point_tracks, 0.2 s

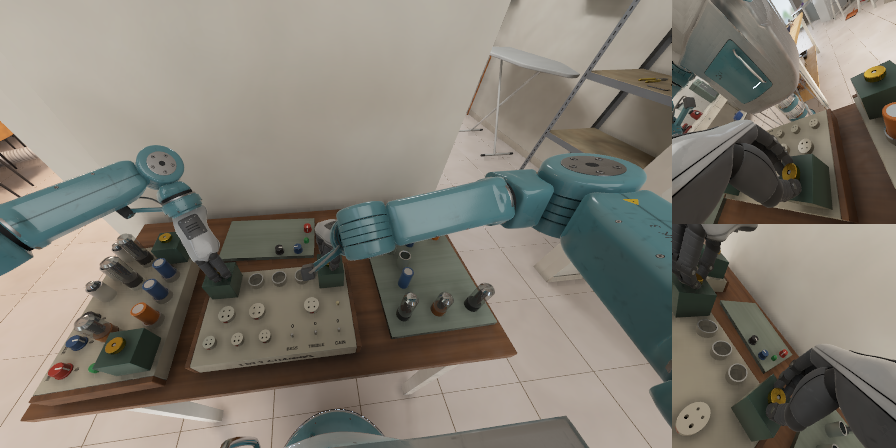R -14 78 508, 0 69 72, -37 -67 64, 17, tips 16 29 124, 22 63 126, 4 60 126. L -256 99 490, 1 69 73, -66 -54 52, 18, tips 15 -30 124, 21 -64 125, 4 -61 125. Base. Head -6 47. Camera 550, 0 -69 -73
0: (327.5, 220.3, 0.421)
1: (331.8, 264.7, 0.496)
2: (325.8, 251.7, 0.520)
3: (0.016, 0.029, 0.124)
4: (0.022, 0.063, 0.126)
5: (0.004, 0.060, 0.126)
10: (189.0, 232.2, 0.402)
11: (212.2, 263.3, 0.499)
12: (219.1, 274.7, 0.480)
13: (0.015, -0.030, 0.124)
14: (0.021, -0.064, 0.125)
15: (0.004, -0.061, 0.125)
base: (0.000, 0.000, 0.000)
head: (-0.108, 0.812)

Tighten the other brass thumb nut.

0: (327.0, 221.0, 0.420)
1: (328.5, 262.8, 0.499)
2: (329.0, 254.2, 0.515)
3: (0.017, 0.044, 0.120)
4: (0.020, 0.050, 0.122)
5: (0.005, 0.054, 0.123)
10: (189.0, 232.1, 0.402)
11: (214.8, 264.7, 0.497)
12: (215.3, 273.3, 0.482)
13: (0.016, -0.043, 0.120)
14: (0.020, -0.056, 0.123)
15: (0.005, -0.058, 0.124)
